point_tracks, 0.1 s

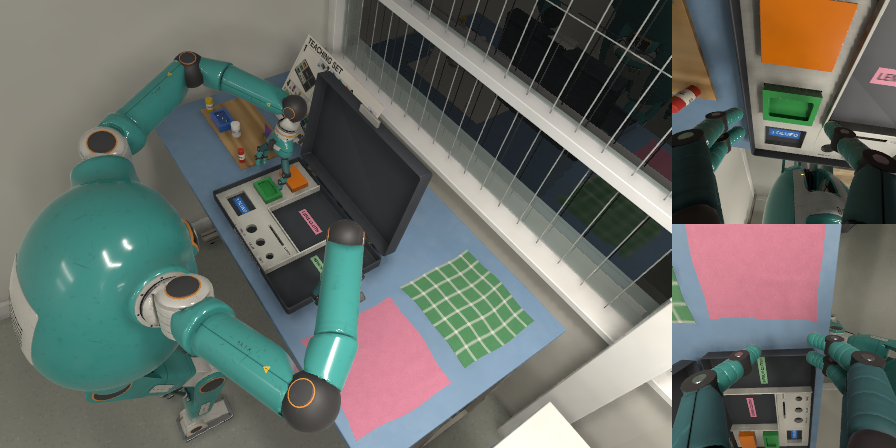R 2 166 1072, -7 59 80, -83 41 -38, 50, tips 0 -34 145, 12 33 147, -12 33 147. L -195 -153 1405, -36 66 66, 59 71 -39, 89, tips 0 54 145, 12 -53 147, -12 -52 147. Base. Camera 1129, 7 -60 -80
0: (339.9, 268.5, 0.976)
1: (348.4, 288.6, 1.085)
2: (322.9, 302.9, 1.059)
3: (0.000, -0.034, 0.145)
4: (0.012, 0.033, 0.147)
5: (-0.012, 0.033, 0.147)
10: (280.9, 140.8, 1.325)
11: (279.6, 184.3, 1.383)
12: (260.2, 160.0, 1.426)
13: (0.000, 0.054, 0.145)
14: (0.012, -0.053, 0.147)
15: (-0.012, -0.052, 0.147)
base: (0.000, 0.000, 0.000)

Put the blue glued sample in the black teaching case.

3: (0.000, -0.035, 0.145)
10: (273.8, 135.5, 1.309)
11: (279.4, 178.6, 1.375)
12: (257.8, 156.1, 1.417)
